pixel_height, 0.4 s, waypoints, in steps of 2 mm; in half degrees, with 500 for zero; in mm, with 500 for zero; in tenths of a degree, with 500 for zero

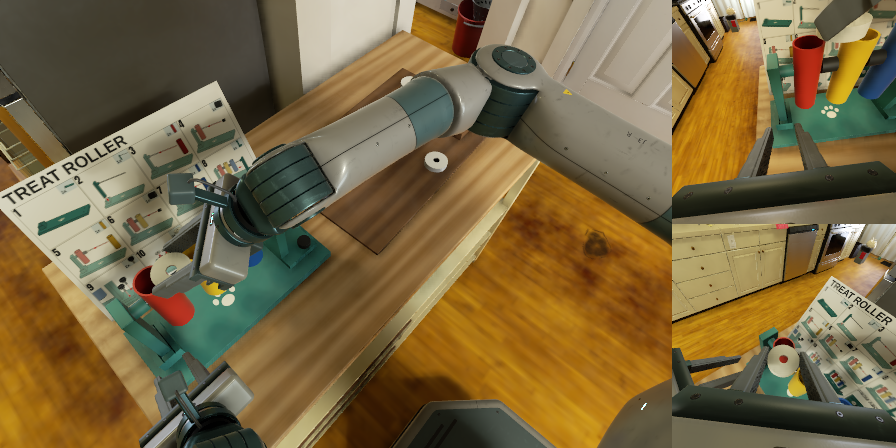R -231 499 246, -71 70 -1, -2 0 100, 56. L -243 635 134, -53 67 51, 69 0 72, 40. Base. Camera 1623, 0 84 54, 100 0 0

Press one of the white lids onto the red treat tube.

R155268561500500500490 L175373494500500500500 B500500500
